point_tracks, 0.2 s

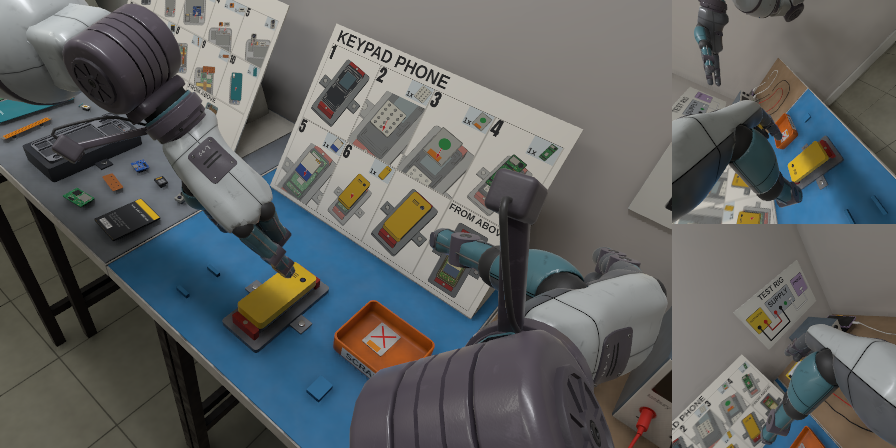R 163 28 422, -6 -28 96, 98 17 11, 119, tips 21 -14 152, 30 130 154, 6 130 155. L -103 24 624, 14 52 84, -76 -49 43, 60, tips 21 -3 153, 22 -113 155, 9 -54 93. Camera 586, 9 -73 -68
0: (612.5, 323.2, 0.307)
1: (449.5, 242.8, 0.414)
2: (603.7, 268.8, 0.430)
3: (0.021, -0.014, 0.152)
4: (0.030, 0.130, 0.154)
5: (0.006, 0.130, 0.155)
10: (220.3, 186.4, 0.523)
11: (230.9, 226.7, 0.641)
12: (275.3, 259.2, 0.607)
13: (0.021, -0.003, 0.153)
14: (0.022, -0.113, 0.155)
15: (0.009, -0.054, 0.093)

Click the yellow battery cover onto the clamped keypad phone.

done
